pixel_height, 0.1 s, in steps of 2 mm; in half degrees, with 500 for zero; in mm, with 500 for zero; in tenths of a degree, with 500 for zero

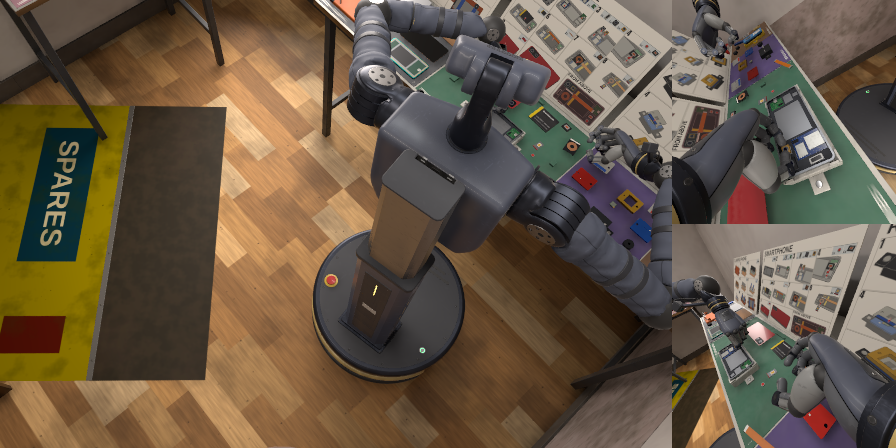R 688 1241 766, -75 63 21, 27 0 96, 10, tips 17 29 106, 18 65 108, 7 43 74, -10 40 66, -21 39 59. L 482 1332 949, -13 99 -7, -70 -3 72, 2, tips 18 -34 106, 19 -57 108, 7 -44 66, -10 -42 59, -21 -41 54. Base. Camera 2164, 3 92 40, 100 -4 0

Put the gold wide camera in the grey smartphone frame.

R584146461500500500499t500500500i499500500m500500500r500500500l500500500 L488107414501506499499t500496498i501504498m500500500r501501500l500500500 B500500500
